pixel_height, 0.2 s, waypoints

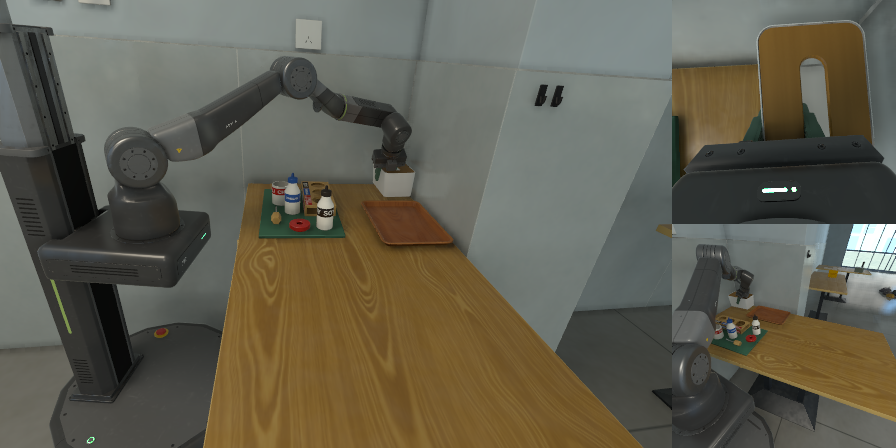R 204 402 1254, -2 86 50, 98 -8 17, 43. Base. Camera 469, 3 44 90, 100 -6 0

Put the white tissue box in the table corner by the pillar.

R384178057500500500460 B500500500
